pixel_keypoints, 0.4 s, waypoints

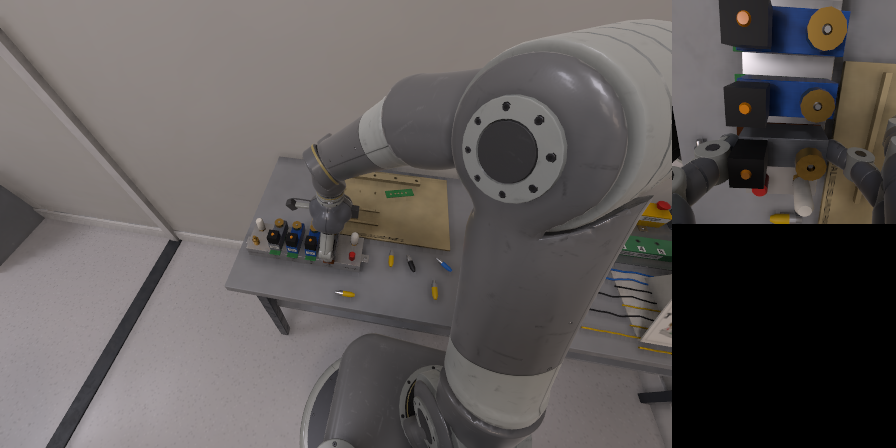R -12 41 761, 0 57 82, 18 -81 56, 74, tips 0 -50 176, 30 103 174, 0 47 178, -30 105 171. Camera 731, 0 -56 -83

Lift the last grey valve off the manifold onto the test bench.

R494477483491536490497499480t500516498i500506496m500475496r500490505
